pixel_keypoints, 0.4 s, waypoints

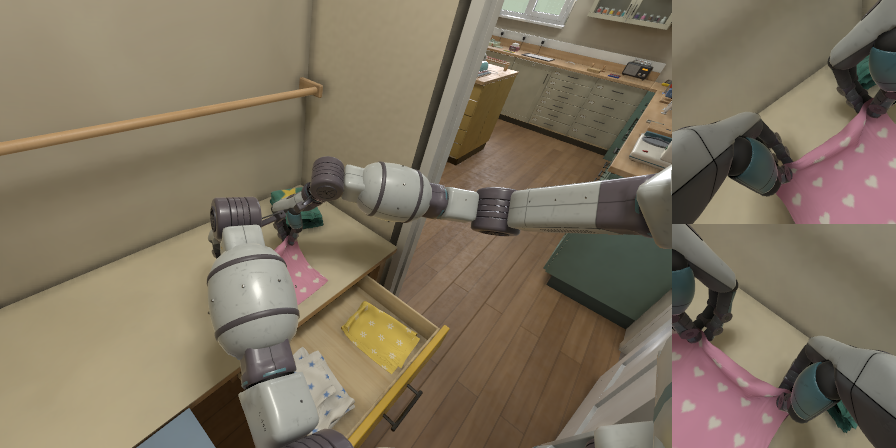R -137 43 966, -5 84 54, -79 -37 49, 0, tips 21 51 152, 25 71 154, 5 70 153. L -259 114 848, -2 83 56, 67 43 -61, 0, tips 24 -55 151, 32 -73 155, 6 -69 153. Base. Camera 1526, 12 -78 -61

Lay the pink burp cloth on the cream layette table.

R443471534448526530443522530t506532485i504476490m501490495 L384511539394570534390564534t502471485i497523490m500509496 B500500500
